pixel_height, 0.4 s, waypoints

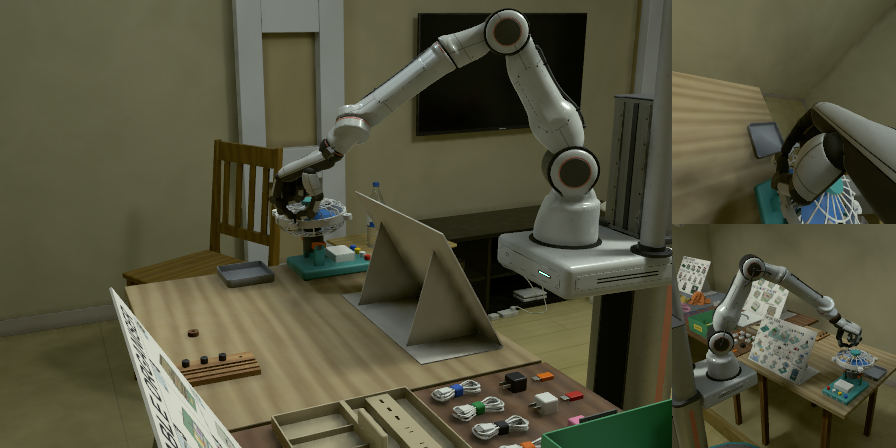R -112 455 1757, -8 100 2, -92 -8 38, 1, tips 25 50 154, 26 80 157, 9 64 89, -14 61 80, -31 60 73. Base. Camera 631, 0 26 97, 100 1 0

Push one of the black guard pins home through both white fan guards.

R292220173500500500499t501505498i501495498m500500500r500500500l501499501 B500500500
